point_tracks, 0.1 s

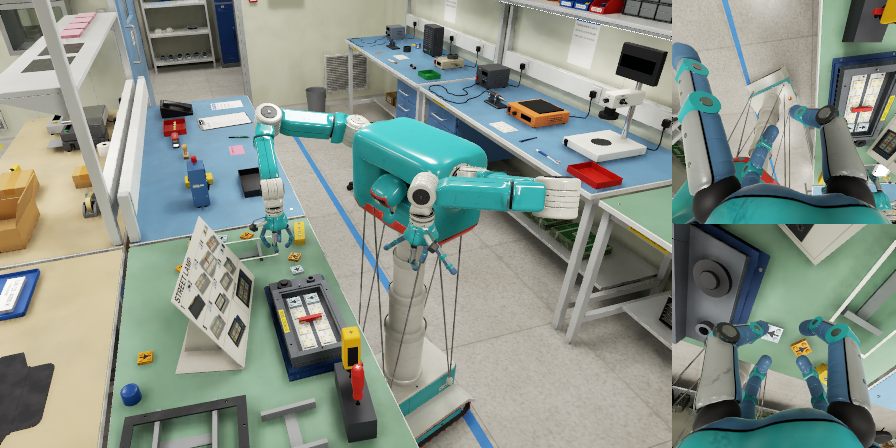R -200 70 1677, 2 85 53, 4 -53 85, 48, tips 0 -31 123, 31 0 123, 0 30 123, -30 0 123. L 215 100 1268, 3 84 54, -57 46 -68, 22, tips 0 18 123, 95 0 110, 0 -18 124, -96 0 108. Base. Camera 1071, -3 -85 -53
0: (273.7, 213.3, 1.613)
1: (275.4, 249.1, 1.648)
2: (278.1, 237.9, 1.706)
3: (0.000, -0.031, 0.123)
4: (0.031, 0.000, 0.123)
5: (0.000, 0.030, 0.123)
6: (-0.030, 0.000, 0.123)
10: (420.6, 222.6, 1.204)
11: (414.1, 265.8, 1.254)
12: (421.5, 257.6, 1.282)
13: (0.000, 0.018, 0.123)
14: (0.095, 0.000, 0.110)
15: (0.000, -0.018, 0.124)
16: (-0.096, 0.000, 0.108)
base: (0.000, 0.000, 0.000)

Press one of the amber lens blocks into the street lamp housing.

0: (265.6, 206.2, 1.656)
1: (266.6, 241.1, 1.692)
2: (271.1, 230.4, 1.749)
4: (0.030, 0.000, 0.123)
10: (420.5, 222.5, 1.204)
11: (414.0, 265.8, 1.254)
12: (421.5, 257.5, 1.283)
13: (0.000, 0.017, 0.123)
14: (0.097, 0.000, 0.108)
16: (-0.096, 0.000, 0.109)
